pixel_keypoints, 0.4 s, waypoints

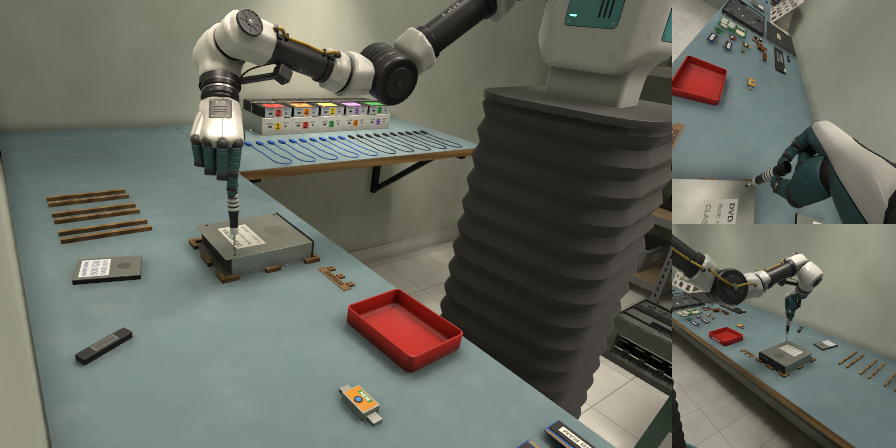R -166 -58 762, -5 93 37, 17 37 -91, 4, tips 15 33 124, 16 60 125, 7 44 67, -9 40 59, -20 38 54. Base. Camera 1226, 9 -91 -40

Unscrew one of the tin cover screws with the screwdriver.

R392328495394440494397445502t501511497i502489496m500500500r500500500l500501501 B500500500
